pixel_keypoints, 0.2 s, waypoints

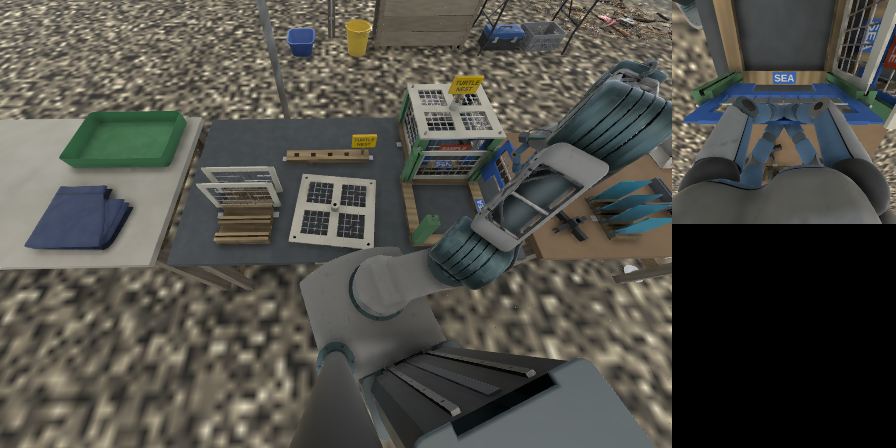R 581 -166 700, 0 44 90, 70 -64 32, 7, tips 0 -13 156, 13 0 156, 0 13 156, -13 0 157. Base. Camera 1534, 0 -44 -90

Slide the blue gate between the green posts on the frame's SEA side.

R705390555674433549676428544t499522486i464500471m498463471r538500470
